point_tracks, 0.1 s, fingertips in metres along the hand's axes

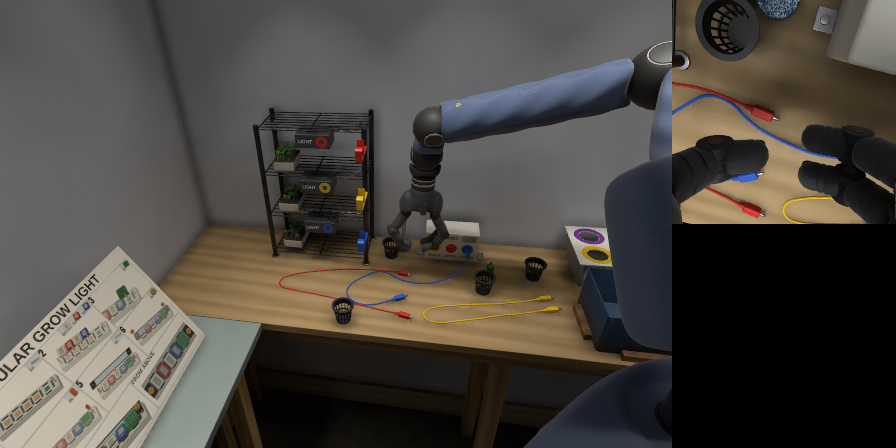R 217 62 1204, -1 88 48, 100 2 -2, 22, tips 0 -23 159, 15 22 160, -15 22 160. Base. Camera 820, -5 -83 -55
0: (419.4, 206.3, 1.147)
1: (407.1, 245.6, 1.205)
2: (422.7, 246.0, 1.204)
3 thumb: (0.000, -0.023, 0.159)
4 index: (0.015, 0.022, 0.160)
5 middle: (-0.015, 0.022, 0.160)
base: (0.000, 0.000, 0.000)

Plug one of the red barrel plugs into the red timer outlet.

0: (409.9, 208.2, 1.157)
1: (400.2, 249.3, 1.206)
2: (414.2, 246.5, 1.218)
3 thumb: (0.000, -0.023, 0.158)
5 middle: (-0.015, 0.022, 0.161)
